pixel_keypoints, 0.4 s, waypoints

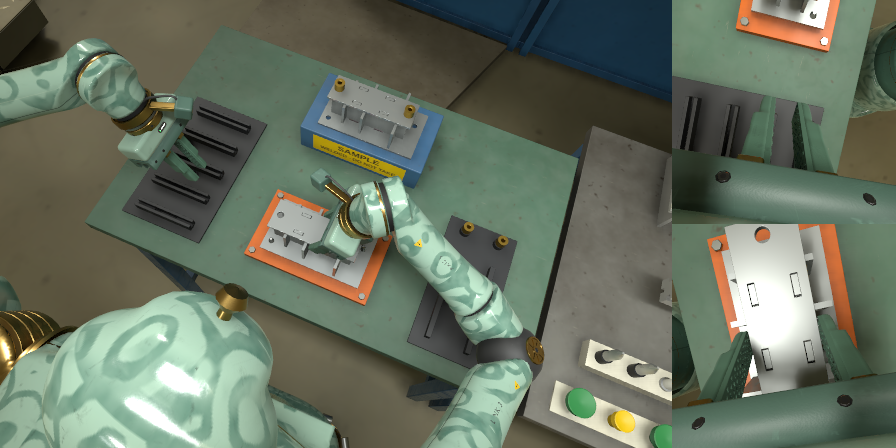R -22 14 827, -44 18 88, 39 -85 36, 58. L -240 -95 783, 36 50 79, -39 85 -36, 17. Base. Camera 859, 5 -38 -92

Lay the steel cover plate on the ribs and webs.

R518492500476543498496479503 L310344500353428500364402500 B500500500
